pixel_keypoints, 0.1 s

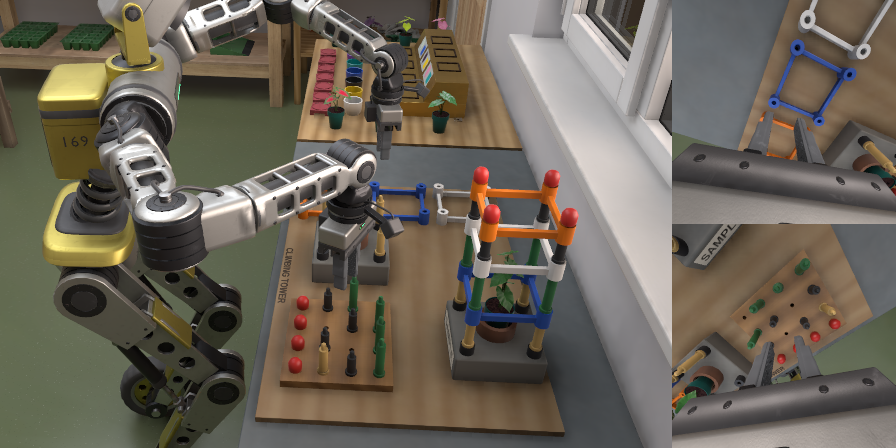R 16 84 1117, -2 83 56, -46 49 -74, 30. L 106 -166 1529, -3 83 55, 14 55 -82, 30. Base. Camera 854, 3 -83 -56

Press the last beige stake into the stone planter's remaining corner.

R503509479506586482496614479 L549314500 B500500500
